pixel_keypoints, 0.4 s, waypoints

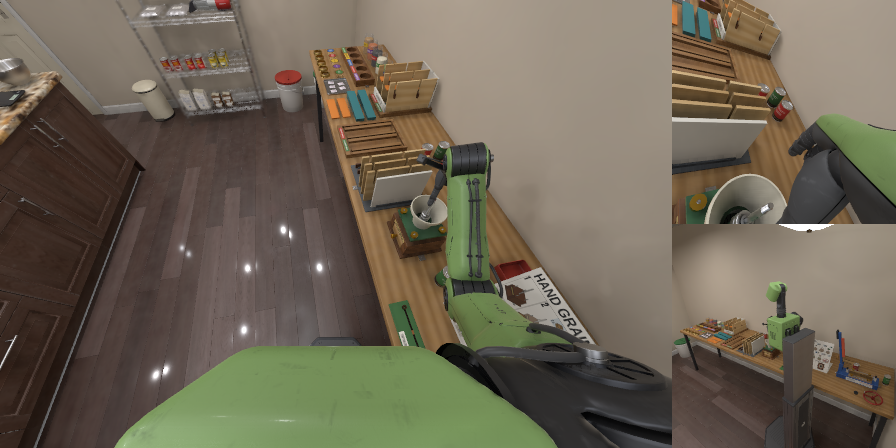R 306 -105 673, -1 53 85, 54 -71 45, 73, tips 16 -13 123, 15 106 123, 6 45 79, -11 41 71. Base. Head 0 58. Camera 802, 0 -53 -85

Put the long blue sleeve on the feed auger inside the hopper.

R624410530600465531610444516t499513501i500487502m500499496r501500495 B500500500
